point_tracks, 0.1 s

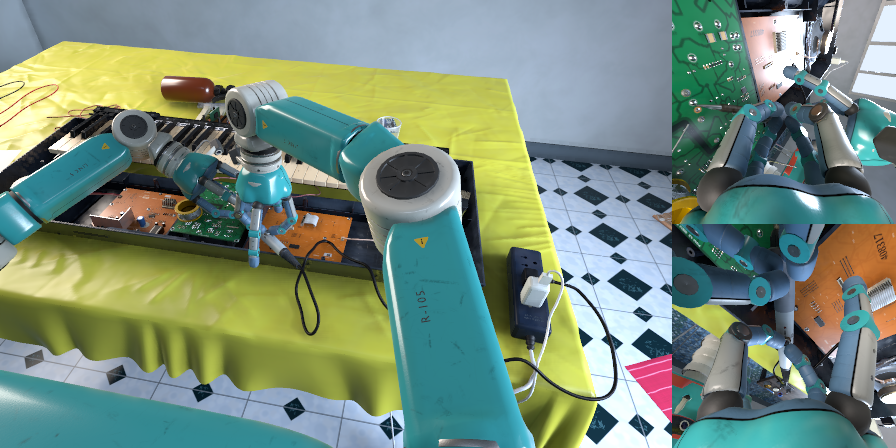R -116 14 717, -3 82 57, 99 10 -9, 5, tips 0 -8 112, 77 0 121, 0 10 112, -75 0 122. L -161 -32 754, 82 55 15, 55 -83 3, 8, tips 0 11 123, 10 0 123, 0 -10 123, -11 0 123. Camera 559, 2 -75 -66
0: (261.3, 167.5, 0.649)
1: (258.8, 230.9, 0.718)
2: (273.1, 232.4, 0.716)
3: (0.000, -0.008, 0.112)
4: (0.077, 0.000, 0.121)
5: (0.000, 0.010, 0.112)
6: (-0.075, 0.000, 0.122)
10: (183.7, 166.2, 0.737)
11: (247.7, 198.4, 0.755)
12: (239.0, 211.5, 0.754)
13: (0.000, 0.011, 0.123)
14: (0.010, 0.000, 0.123)
15: (0.000, -0.010, 0.123)
16: (-0.011, 0.000, 0.123)

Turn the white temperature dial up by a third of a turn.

0: (261.0, 167.5, 0.650)
1: (260.5, 230.6, 0.720)
2: (271.7, 232.6, 0.716)
3: (0.000, 0.003, 0.102)
5: (0.000, -0.008, 0.097)
10: (184.2, 167.9, 0.740)
11: (248.2, 199.6, 0.757)
12: (238.8, 213.5, 0.756)
14: (0.015, 0.000, 0.126)
15: (0.000, -0.013, 0.124)
16: (-0.010, 0.000, 0.123)
